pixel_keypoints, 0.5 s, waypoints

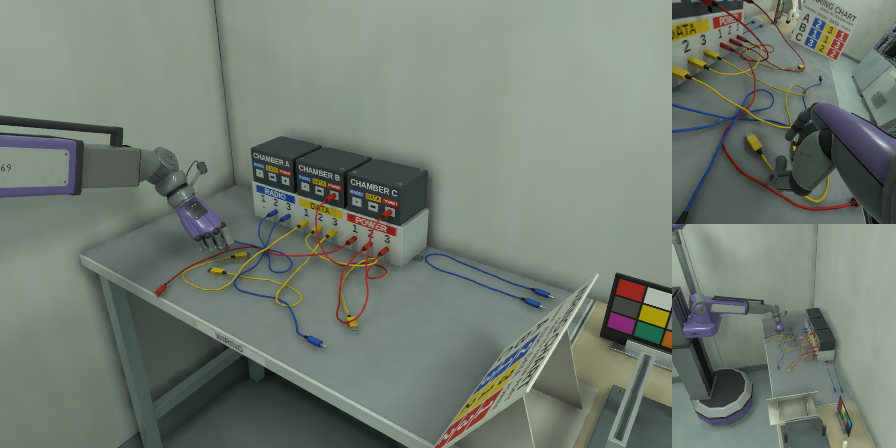R -266 55 1256, 17 75 64, 70 36 -61, 11, tips 17 27 104, 17 68 106, 6 36 87, -9 31 78, -18 32 70. Base. Camera 1423, -2 -89 -46

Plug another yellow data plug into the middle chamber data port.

R364474522389527513390534513t501503499i501496499m500500498r500500498l501500500
